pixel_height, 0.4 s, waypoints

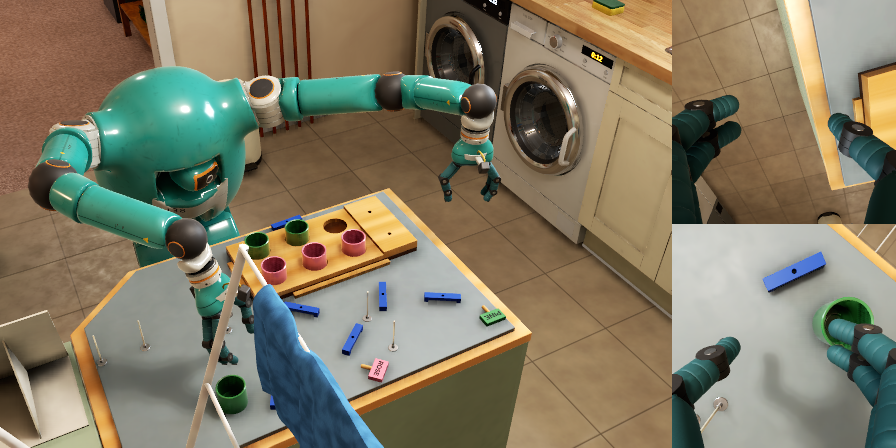R -202 1016 930, 31 93 -17, -39 -4 -92, 69, tips 0 -44 146, 12 42 147, -12 43 147. L 279 969 1325, -1 100 -1, -99 -1 -13, 70, tips 0 44 145, 12 -43 146, -12 -43 146. Base. Camera 1120, -1 62 78, 100 2 0

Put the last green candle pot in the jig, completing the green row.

R226371100501520492501t500500500i500500500m500501500 L466193152500500500501t500499500i500500500m500500500 B500500500
